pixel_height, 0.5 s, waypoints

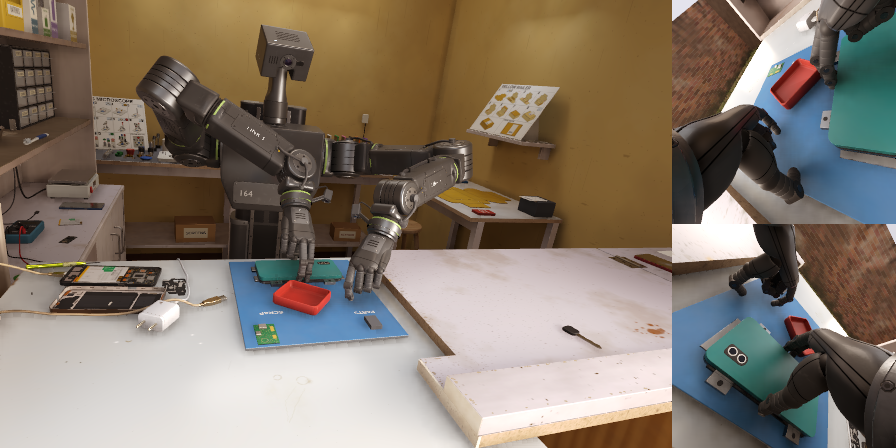R -34 353 785, -7 100 -3, 30 -1 -95, 71, tips 13 -2 105, 20 82 105, 5 82 105, -8 34 48, -18 34 44. L 84 368 723, -1 100 -1, 46 1 89, 34, tips 13 -7 92, 13 -71 93, 5 -36 63, -8 -34 55, -18 -33 50. Base. Camera 375, 4 31 95, 99 -12 0

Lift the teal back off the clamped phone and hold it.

R298263029499500500485t506563480i498464497m499467493r500500500l500500500 L356297000501500500503t504500502i499495502m500500500r500500500l500500500 B500500500
